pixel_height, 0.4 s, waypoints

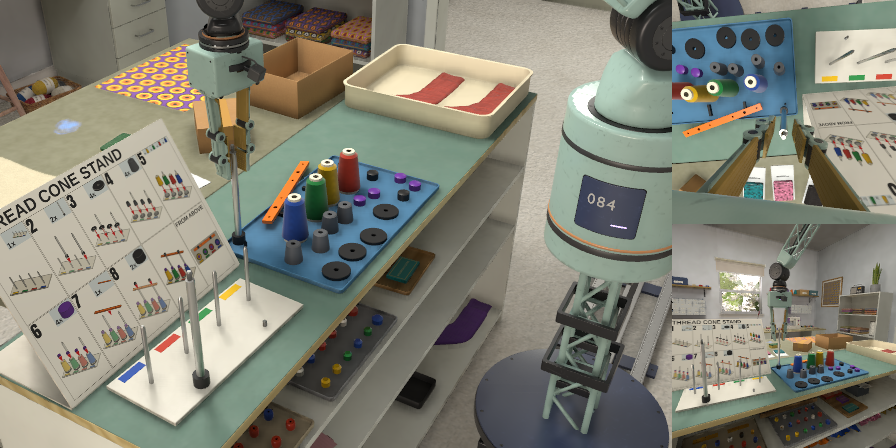R -196 739 1369, 0 100 0, -68 0 -74, 35. Base. Camera 931, 0 54 84, 100 -1 0

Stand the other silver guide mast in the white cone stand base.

R232165184500500501500 B500500500
